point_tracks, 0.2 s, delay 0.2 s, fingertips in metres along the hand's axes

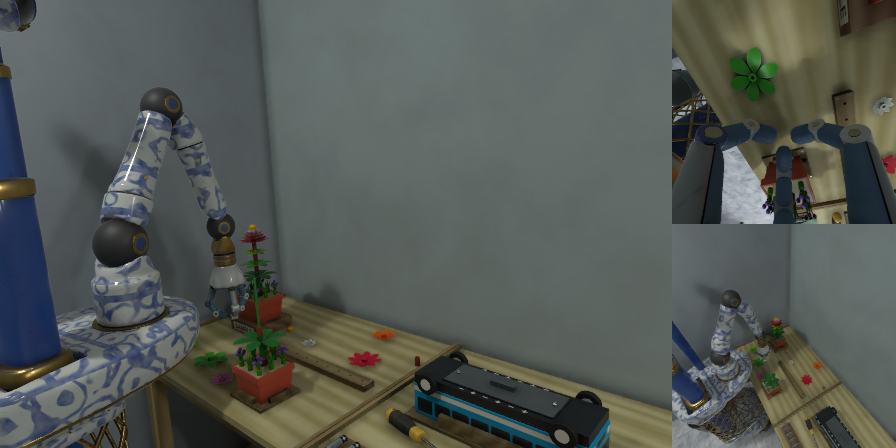R -284 253 1307, 7 98 17, 100 -6 -6, 18, tips 0 -17 133, 15 8 132, -14 8 133. Base. Camera 599, -6 -98 -18
0: (225.5, 273.6, 1.287)
1: (223.5, 316.7, 1.308)
2: (237.2, 316.0, 1.306)
3 thumb: (0.000, -0.017, 0.133)
4 index: (0.015, 0.008, 0.132)
5 middle: (-0.014, 0.008, 0.133)
base: (0.000, 0.000, 0.000)

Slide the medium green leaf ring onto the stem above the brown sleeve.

0: (206.3, 297.1, 1.312)
1: (204.2, 339.5, 1.330)
2: (218.3, 337.5, 1.337)
4 index: (0.015, 0.008, 0.133)
